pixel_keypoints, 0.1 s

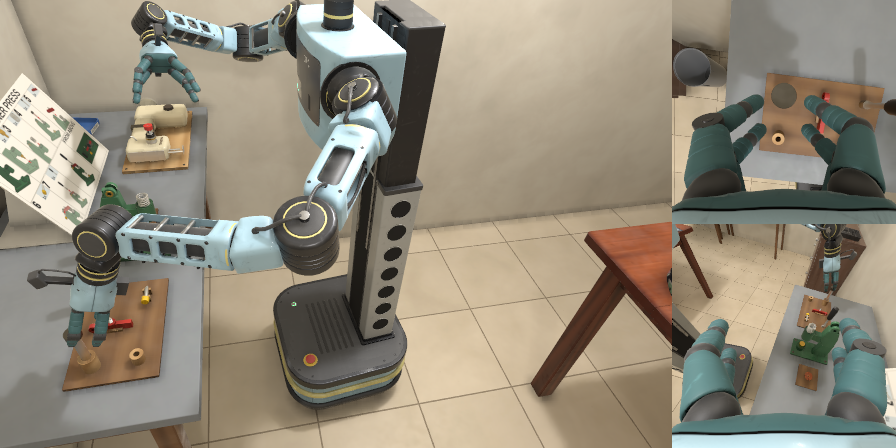R -396 -307 1037, 31 90 -31, -88 15 -45, 112, tips 19 -66 131, 19 66 131, -19 66 131, -19 -66 131. L -437 180 777, -42 76 51, -31 -64 70, 41, tips 18 28 131, 19 -29 131, -19 -29 131, -19 29 131. Base. Camera 1574, 4 -75 -66

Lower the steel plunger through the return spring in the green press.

R321243500359303500300304500 L259589510251643502249674517t500489501i500512500m500512500r500488500 B500500500
